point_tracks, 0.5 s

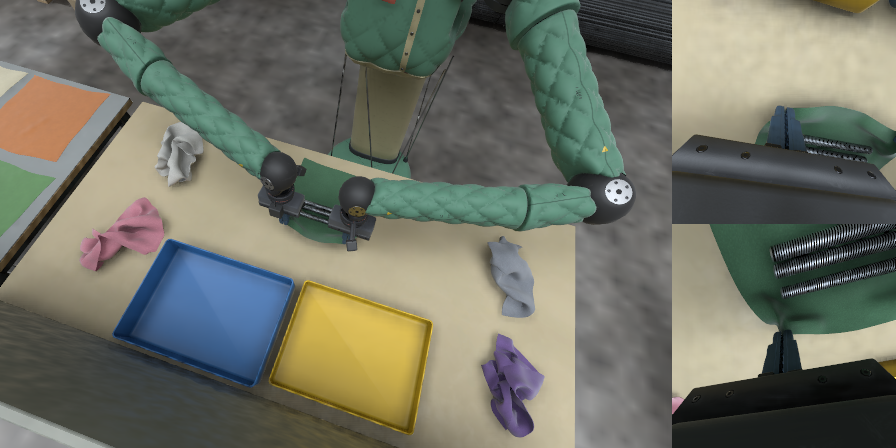R -148 -13 874, -8 51 86, 95 31 -10, 2. L 32 45 855, -8 51 86, -95 -31 9, 2. Base. Camera 847, 4 -39 -92
0: (280.0, 193.7, 0.771)
1: (279.7, 217.3, 0.875)
2: (286.9, 219.7, 0.873)
10: (352.1, 216.5, 0.752)
11: (342.7, 237.9, 0.856)
12: (350.2, 240.4, 0.854)
base: (0.000, 0.000, 0.000)

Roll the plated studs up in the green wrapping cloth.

0: (288.7, 170.6, 0.783)
1: (284.6, 202.3, 0.874)
2: (291.1, 204.4, 0.872)
10: (359.8, 192.5, 0.765)
11: (347.9, 222.6, 0.855)
12: (354.7, 224.8, 0.853)
